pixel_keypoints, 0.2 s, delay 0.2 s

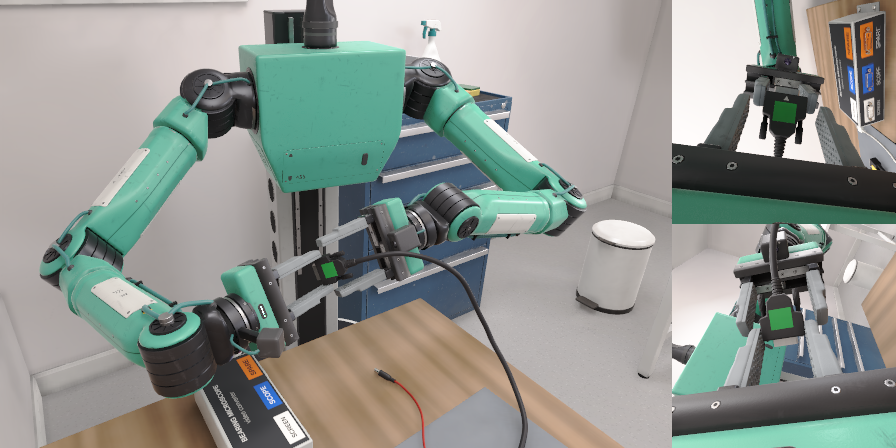R -26 68 665, 71 -36 60, 35 93 14, 39. L 0 57 672, -85 36 -39, 34 93 13, 64. Base. Camera 521, 0 -90 -43

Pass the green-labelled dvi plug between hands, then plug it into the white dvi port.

R408635500473548501486597499 L567512501502570495496550507 B500500500
